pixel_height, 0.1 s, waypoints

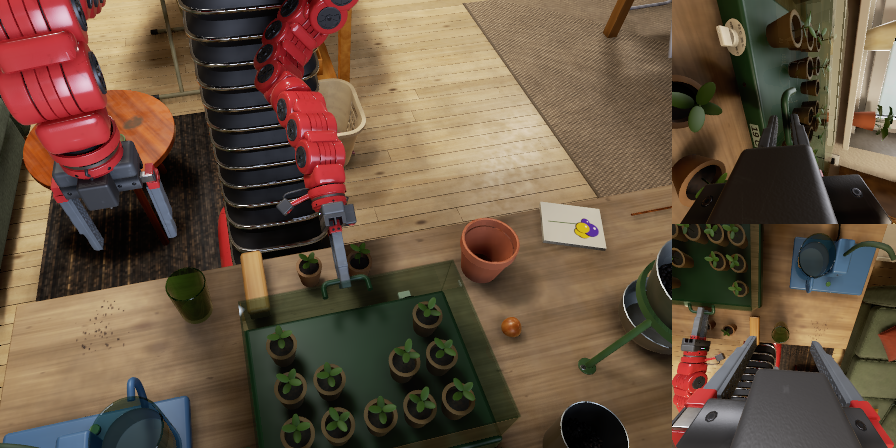R -256 525 382, 0 100 0, -98 0 -22, 80. L 17 787 468, 19 49 -85, 11 -87 -48, 18. Camera 904, 0 80 60, 100 0 0

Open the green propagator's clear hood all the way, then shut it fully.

R132232379500500500500 L343281111500500500499
